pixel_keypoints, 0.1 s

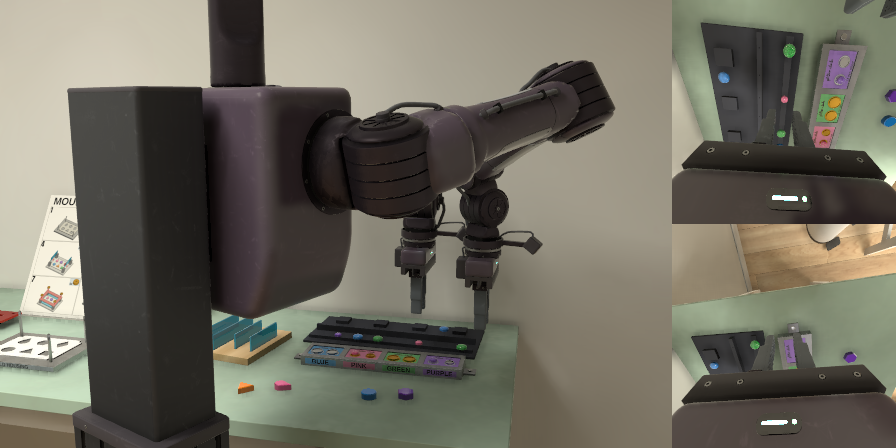R 263 173 1266, 1 98 18, -32 18 -93, 26. L 161 159 1373, 1 98 18, -31 17 -93, 23. Base. Camera 497, -1 -98 -18

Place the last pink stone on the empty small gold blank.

R645544500 L581544502 B500500500
